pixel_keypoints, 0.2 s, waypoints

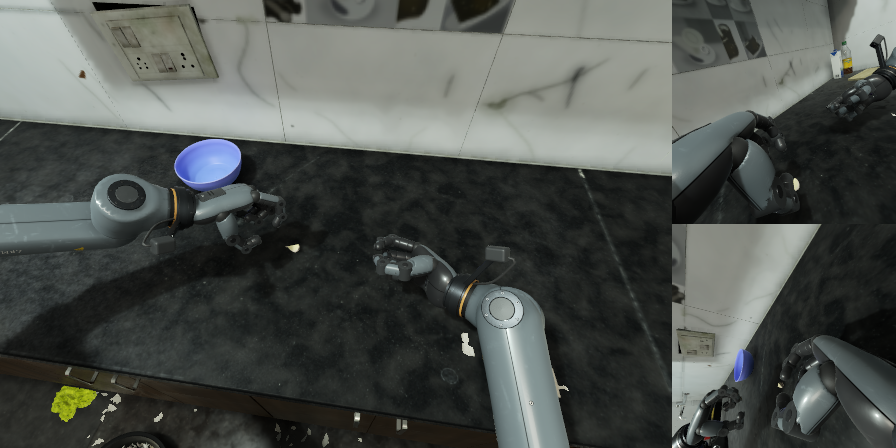R 61 50 560, -99 -14 7, 11 -32 94, 7, tips 17 30 108, 25 63 109, 6 44 75, -13 40 67. L -119 16 593, 49 58 65, -66 74 -16, 16, tips 17 -24 108, 26 -70 109, 6 -44 75, -13 -40 67. Camera 584, -1 -60 -80

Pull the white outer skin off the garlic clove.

R603555511531548508531533513t500500501i500499500m500500500r500500500 L398442517428522522446500522t500500501i500500500r500500500
